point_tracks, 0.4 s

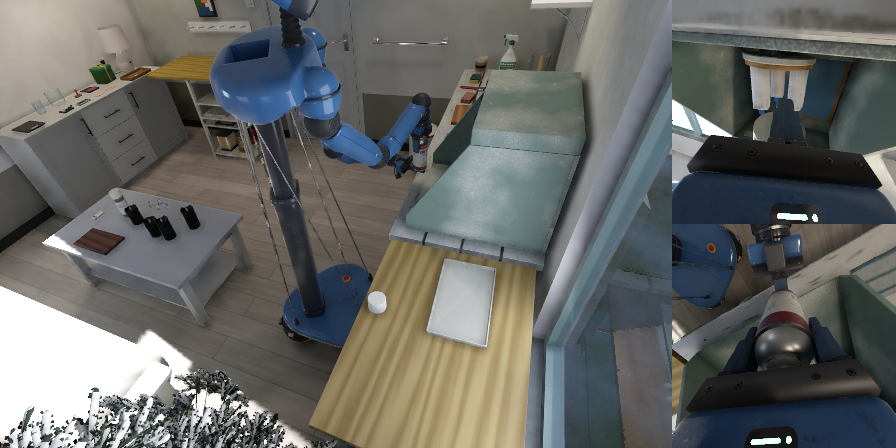R 387 -359 1713, 16 65 75, 62 -65 44, 67. L 417 -263 1814, 76 39 -52, 63 -65 43, 0. Base. Camera 1993, -12 -74 -66
0: (420.1, 122.2, 1.623)
1: (414.8, 149.8, 1.693)
2: (424.6, 139.2, 1.732)
10: (400.1, 161.3, 1.877)
11: (422.3, 167.5, 1.818)
12: (420.1, 169.9, 1.810)
base: (0.000, 0.000, 0.000)

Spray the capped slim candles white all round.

0: (420.1, 122.0, 1.622)
1: (415.3, 149.1, 1.695)
2: (424.0, 139.6, 1.729)
10: (400.1, 161.2, 1.877)
11: (422.2, 167.4, 1.818)
12: (420.1, 169.8, 1.809)
